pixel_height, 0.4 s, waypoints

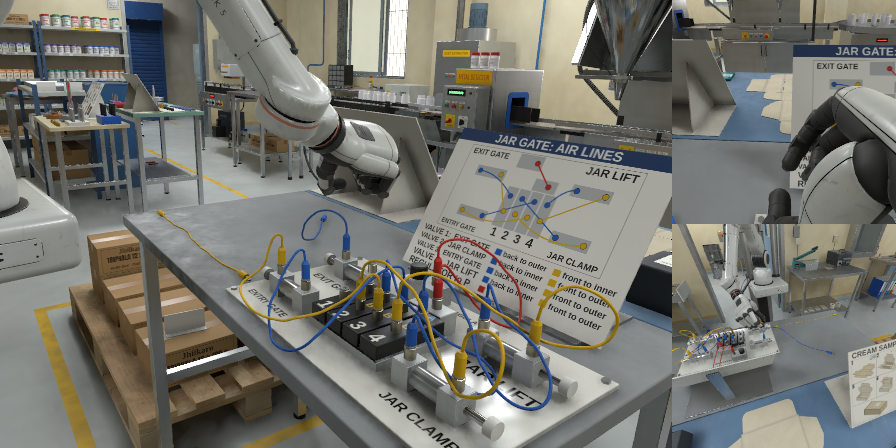R 33 216 939, -9 78 62, 91 -18 36, 11, tips 25 43 154, 25 89 156, 9 62 103, -14 58 91, -30 54 82. Base. Camera 390, 1 29 96, 100 -2 0

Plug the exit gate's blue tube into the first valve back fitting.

R336172170504526495500t501500500i500499500m500500502r500499503l500501502 B500500500
